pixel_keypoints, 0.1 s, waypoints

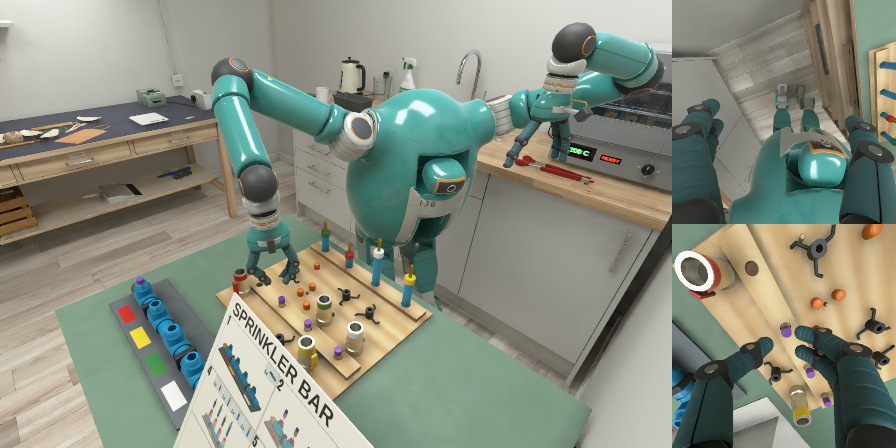R -135 120 808, 5 83 55, 95 -20 23, 22, tips 0 -20 146, 12 19 147, -12 19 147. L 455 -151 821, -2 84 54, -94 17 -29, 126, tips 0 75 145, 12 -74 147, -12 -74 147. Base. Camera 635, 2 -84 -53

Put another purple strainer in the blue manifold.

R432513501430582500452574502t500500500i500500500m500500500 L714320501672405501721395500 B500500500
